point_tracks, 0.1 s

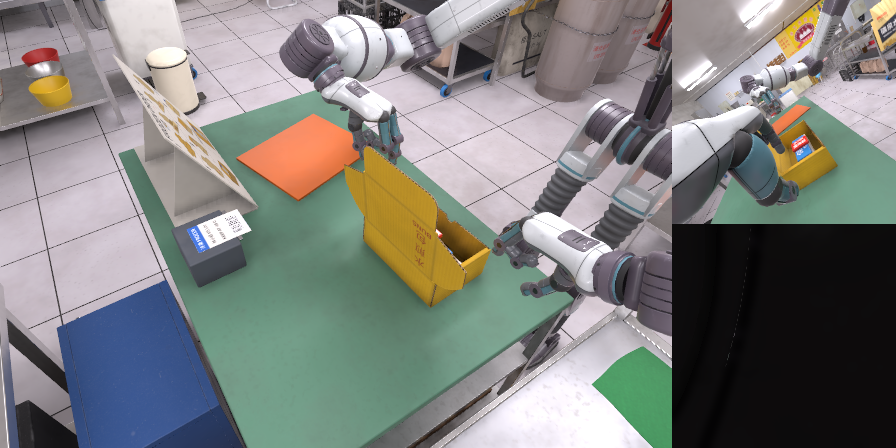R 88 -146 900, 20 80 57, 74 25 -62, 31, tips 22 22 153, 22 92 155, 8 54 93. L 288 69 691, -20 44 88, 50 82 -29, 34, tips 22 -20 153, 22 -94 155, 9 -54 93. Base. Camera 731, -1 -69 -72
0: (367.7, 98.4, 0.832)
1: (367.3, 151.7, 0.916)
2: (387.0, 155.3, 0.884)
3: (0.022, 0.022, 0.153)
4: (0.022, 0.092, 0.155)
5: (0.008, 0.054, 0.093)
10: (564.0, 235.0, 0.585)
11: (524.5, 280.0, 0.683)
12: (503.8, 251.7, 0.698)
13: (0.022, -0.020, 0.153)
14: (0.022, -0.094, 0.155)
15: (0.009, -0.054, 0.093)
base: (0.000, 0.000, 0.000)

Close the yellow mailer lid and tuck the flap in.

0: (357.3, 94.7, 0.835)
1: (359.5, 149.7, 0.914)
2: (379.0, 151.6, 0.882)
3: (0.021, 0.023, 0.153)
4: (0.022, 0.090, 0.154)
10: (560.9, 238.9, 0.577)
11: (518.9, 281.5, 0.677)
12: (501.4, 253.0, 0.692)
13: (0.021, -0.021, 0.153)
14: (0.022, -0.092, 0.155)
15: (0.008, -0.054, 0.093)
